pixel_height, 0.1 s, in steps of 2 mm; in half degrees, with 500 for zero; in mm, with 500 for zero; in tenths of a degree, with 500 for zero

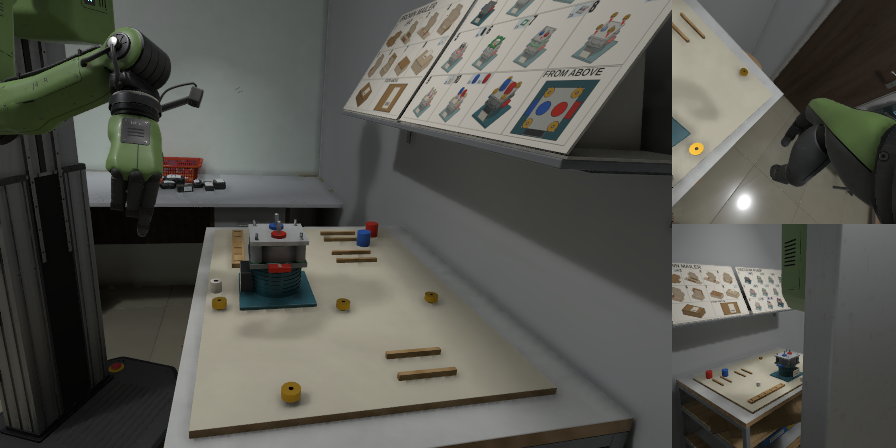R -261 186 558, -17 98 14, 37 19 -91, 19, tips 15 23 124, 15 70 125, 6 43 74, -10 40 66. Base. Camera 1193, 2 30 95, 100 -7 0

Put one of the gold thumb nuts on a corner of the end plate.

R159234490500484495501t500501500i500500499m500500500r500500501 B500500500
